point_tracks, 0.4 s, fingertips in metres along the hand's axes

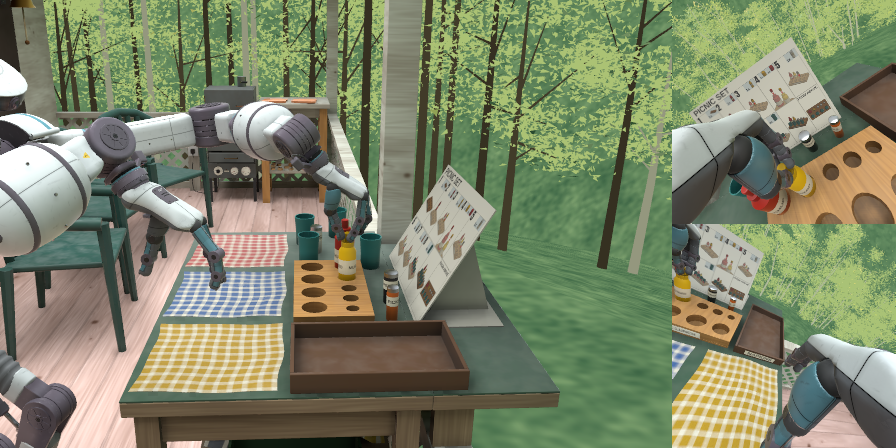R -277 86 1125, -1 95 31, 97 9 -24, 119, tips 21 -14 152, 30 130 154, 6 130 155. L 25 21 1471, -1 95 32, -100 1 -6, 4, tips 21 -45 153, 34 -66 154, 8 -72 154. Base. Camera 633, 1 -95 -31
0: (175.8, 206.6, 1.088)
1: (145.8, 266.6, 1.142)
2: (216.1, 275.0, 1.108)
3 thumb: (0.021, -0.014, 0.152)
4 index: (0.030, 0.130, 0.154)
5 middle: (0.006, 0.130, 0.155)
10: (346.7, 182.4, 1.433)
11: (340.8, 232.0, 1.470)
12: (350.8, 231.9, 1.472)
13 thumb: (0.021, -0.045, 0.153)
14 index: (0.034, -0.066, 0.154)
15 middle: (0.008, -0.072, 0.154)
base: (0.000, 0.000, 0.000)

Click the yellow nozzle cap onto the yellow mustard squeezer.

0: (176.4, 206.8, 1.088)
1: (146.3, 266.8, 1.142)
2: (216.6, 275.2, 1.109)
10: (346.7, 187.7, 1.436)
11: (341.3, 237.0, 1.474)
12: (349.8, 237.0, 1.476)
13 thumb: (0.024, -0.068, 0.144)
14 index: (0.032, -0.057, 0.150)
15 middle: (0.008, -0.058, 0.147)
